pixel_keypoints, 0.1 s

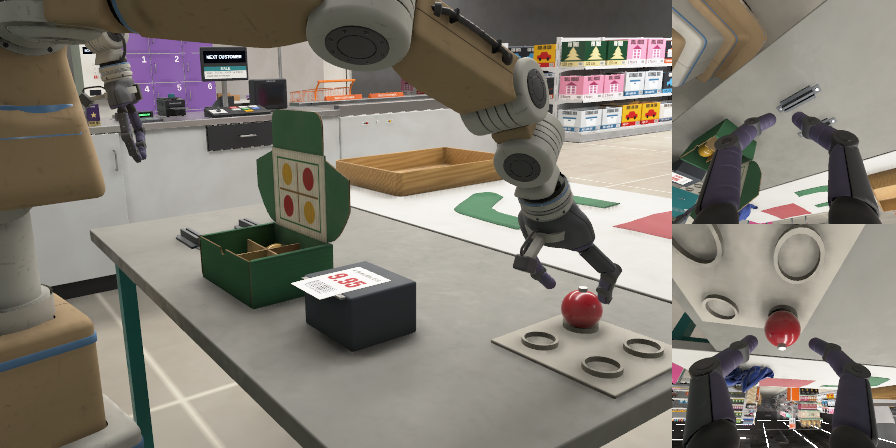R 316 83 821, 43 71 56, -67 -17 73, 60, tips 0 -39 146, 0 38 147. L -398 -142 1252, 20 95 25, -4 -25 97, 18, tips 0 17 146, 0 -17 147. Base. Camera 358, -3 -97 -24

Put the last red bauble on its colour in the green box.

R719513513770618510710595513t500499500i500501500 L287305500306392498301396502t500500500i500500500 B500500500
